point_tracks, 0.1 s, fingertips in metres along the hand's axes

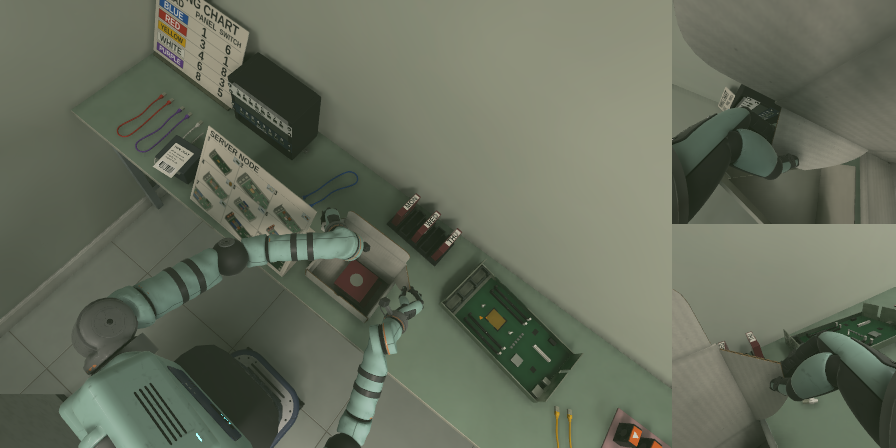R 203 186 1164, -7 -53 84, 99 3 10, 0, tips 12 35 104, 17 44 105, 5 46 105. L -28 2 1212, -31 25 92, 11 97 -23, 0, tips 12 -34 104, 16 -43 105, 4 -45 105. Base. Camera 2149, 10 -39 -92
0: (415.8, 318.6, 1.063)
1: (402.5, 287.9, 1.163)
2: (409.3, 288.1, 1.165)
3 thumb: (0.012, 0.035, 0.104)
4 index: (0.017, 0.044, 0.105)
5 middle: (0.005, 0.046, 0.105)
10: (338.1, 212.6, 1.102)
11: (325.8, 226.8, 1.210)
12: (325.1, 220.3, 1.214)
13 thumb: (0.012, -0.034, 0.104)
14 index: (0.016, -0.043, 0.105)
15 middle: (0.004, -0.045, 0.105)
base: (0.000, 0.000, 0.000)

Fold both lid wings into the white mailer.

0: (406.1, 319.9, 1.066)
1: (397.9, 286.9, 1.163)
2: (404.8, 287.7, 1.164)
3 thumb: (0.016, 0.057, 0.094)
4 index: (0.017, 0.029, 0.098)
5 middle: (0.004, 0.037, 0.100)
10: (337.7, 217.4, 1.096)
11: (327.3, 230.4, 1.206)
12: (325.6, 223.9, 1.209)
13 thumb: (0.015, -0.054, 0.094)
14 index: (0.016, -0.028, 0.098)
15 middle: (0.004, -0.036, 0.101)
